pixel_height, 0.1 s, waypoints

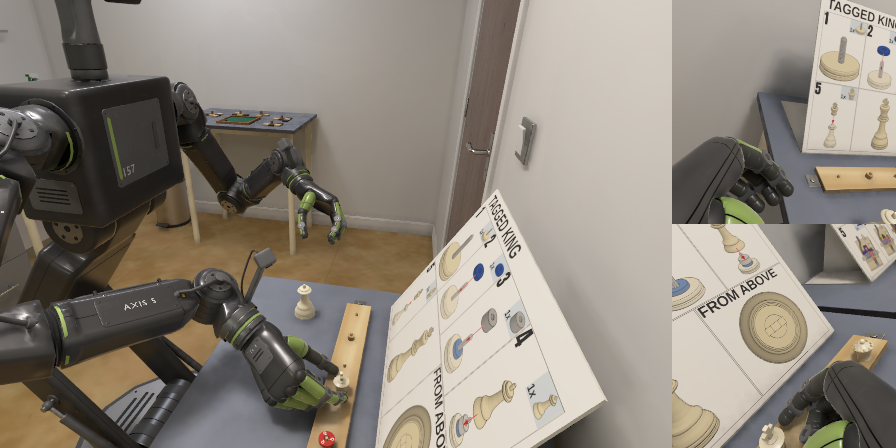R 8 454 419, 78 59 19, 24 0 -97, 21, tips 15 21 124, 15 72 125, 6 43 74, -10 40 66, -21 39 59. L -31 385 760, -9 62 -78, -99 0 11, 42, tips 15 -19 124, 21 -75 125, 4 -75 125, -12 -76 122, -28 -78 109. Base. Camera 481, 1 43 90, 100 -2 0

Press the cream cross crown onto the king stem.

R336383022500500500498t500502500i500498500m500500500r499500500l500500500 L317233096499499500501t500500500i500500500m500501500r500499500l500500500 B500500500
